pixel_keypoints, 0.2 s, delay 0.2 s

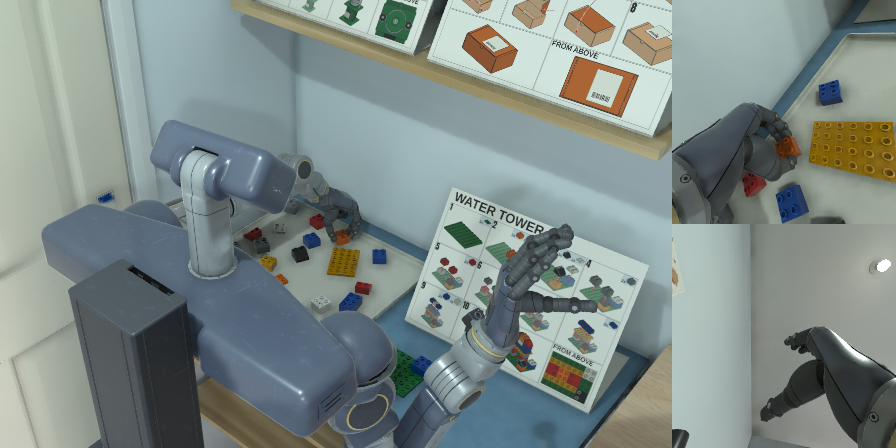R 313 61 1125, 91 -29 -30, -40 -83 -39, 96, tips 15 -12 123, 21 106 124, 4 106 125, -13 107 122, -28 104 102. L 13 25 2046, -1 82 58, -89 26 -38, 25, tips 15 -27 124, 24 -67 125, 6 -67 125, -10 -40 61, -21 -39 55. Base. Camera 1229, 1 -82 -58

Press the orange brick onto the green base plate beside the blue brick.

R649605500t500500500i500500500r500500500 L507440482501507483513501481t504465485i498519494m499518493r500499497l500500498 B500500500
